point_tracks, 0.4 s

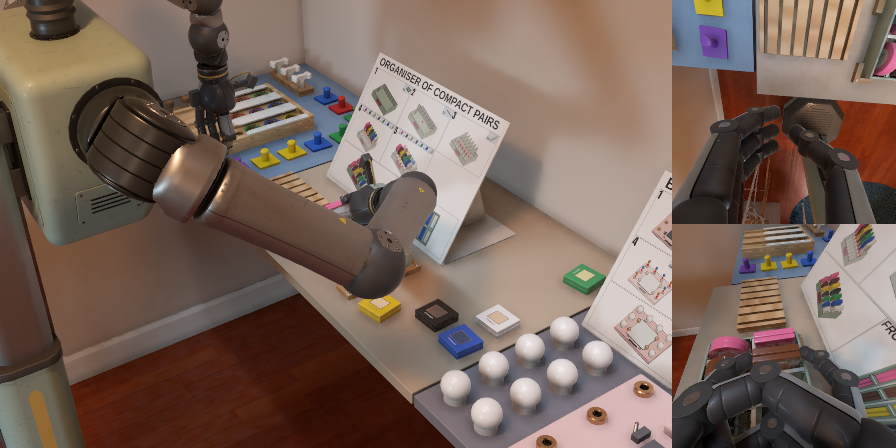R 34 -33 1788, -35 3 94, 90 -29 34, 51, tips 0 -43 140, 23 -44 48, 0 25 149, -23 -45 45. L -234 -161 1821, 3 84 55, 54 45 -72, 10, tips 0 15 145, 23 -13 147, 0 -13 147, -23 -13 146. Base. Camera 1020, -3 -84 -55
0: (375.2, 203.2, 1.675)
1: (336.1, 211.4, 1.776)
2: (367.6, 201.4, 1.800)
3: (0.000, -0.043, 0.140)
4: (0.023, -0.044, 0.048)
5: (0.000, 0.025, 0.149)
6: (-0.023, -0.045, 0.045)
10: (214.0, 89.7, 1.756)
11: (223.6, 146.6, 1.811)
12: (217.1, 141.0, 1.832)
13: (0.000, 0.015, 0.145)
14: (0.023, -0.013, 0.147)
15: (0.000, -0.013, 0.147)
16: (-0.023, -0.013, 0.146)
base: (0.000, 0.000, 0.000)

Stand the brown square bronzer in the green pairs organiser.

0: (375.9, 204.4, 1.678)
1: (339.7, 211.5, 1.780)
2: (364.5, 204.0, 1.800)
3: (0.000, -0.037, 0.140)
4: (0.023, -0.043, 0.048)
5: (0.000, 0.014, 0.147)
6: (-0.023, -0.044, 0.044)
10: (214.0, 89.7, 1.756)
11: (223.6, 146.6, 1.811)
12: (217.0, 141.0, 1.832)
13: (0.000, 0.014, 0.145)
16: (-0.023, -0.012, 0.146)
